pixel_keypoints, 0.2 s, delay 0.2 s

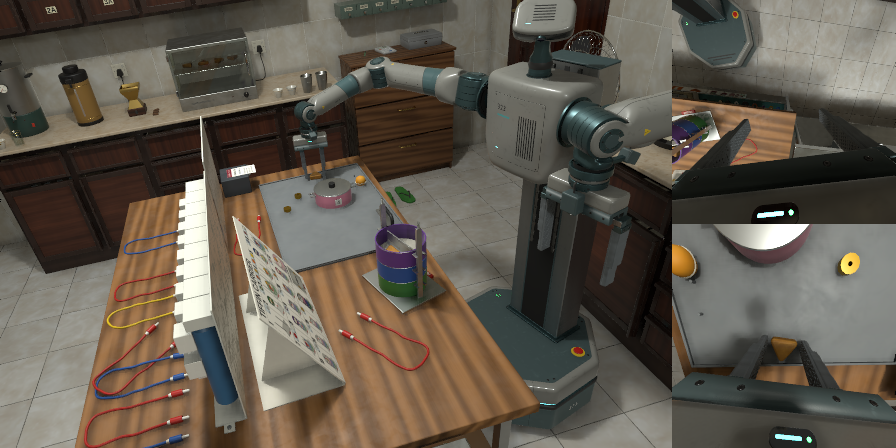R -84 -202 1989, 11 84 53, -99 15 -3, 60. L 453 68 940, 11 84 53, 49 42 -76, 128. Base. Camera 915, -11 -84 -53

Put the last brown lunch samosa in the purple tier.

R474381495487420495471423496 L745471500770581500704526500 B500500500
